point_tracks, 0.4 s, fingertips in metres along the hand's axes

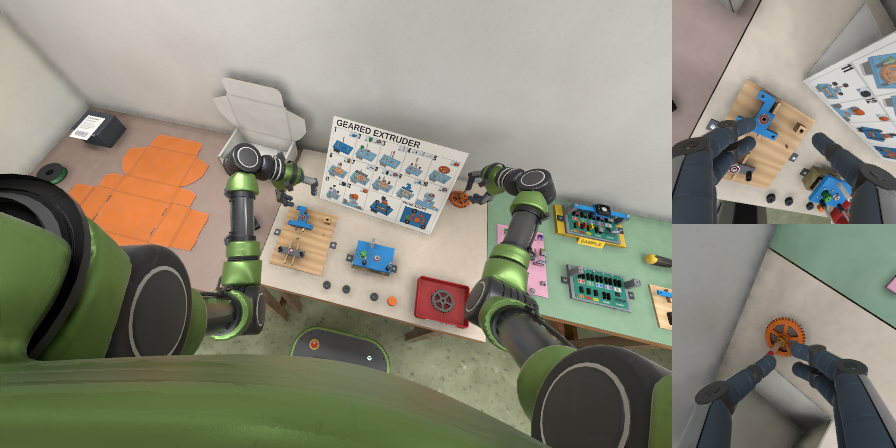R 452 -107 924, -10 21 97, 36 92 -16, 16, tips 0 -17 145, 12 16 147, -12 16 147. L -107 -86 863, 23 39 89, 94 -32 -11, 60, tips 0 39 145, 12 -38 146, -12 -38 147. Base. Head 13 63. Camera 862, 0 -45 -89
0: (494.9, 177.5, 0.808)
1: (468.7, 186.1, 0.927)
2: (473.4, 195.7, 0.921)
3 thumb: (0.000, -0.017, 0.145)
4 index: (0.012, 0.016, 0.147)
5 middle: (-0.012, 0.016, 0.147)
10: (285.3, 174.3, 0.756)
11: (312.6, 191.0, 0.859)
12: (288.5, 199.4, 0.868)
13 thumb: (0.000, 0.039, 0.145)
14 index: (0.012, -0.038, 0.146)
15 middle: (-0.012, -0.038, 0.147)
base: (0.000, 0.000, 0.000)
head: (0.223, 1.104)

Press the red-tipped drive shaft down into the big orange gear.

0: (492.5, 181.1, 0.821)
1: (467.0, 189.2, 0.941)
2: (471.7, 198.8, 0.935)
4 index: (0.012, 0.015, 0.147)
10: (285.3, 174.3, 0.756)
11: (312.6, 190.9, 0.859)
12: (288.5, 199.4, 0.868)
13 thumb: (0.000, 0.040, 0.145)
